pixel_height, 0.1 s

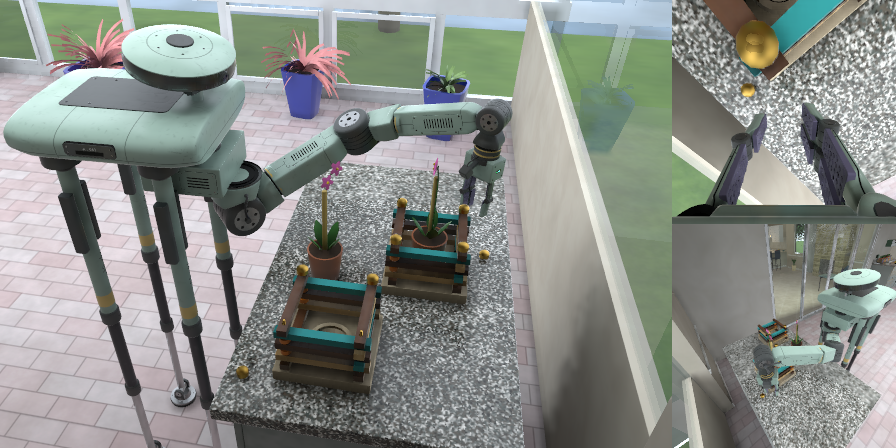R 356 847 1236, -3 100 0, -65 -2 76, 41. Base. Camera 967, 0 59 81, 100 0 0

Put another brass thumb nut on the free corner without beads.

R486220091504479503500 B500500500
